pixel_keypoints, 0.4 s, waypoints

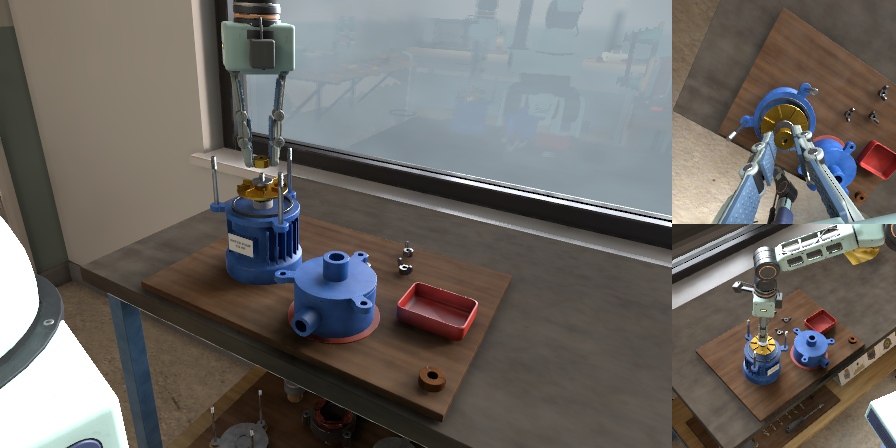R -115 -111 723, -4 90 43, 96 -8 26, 25. Base. Camera 423, 4 -90 -42

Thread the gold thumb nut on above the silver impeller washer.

R422293513414413515436411511 B500500500
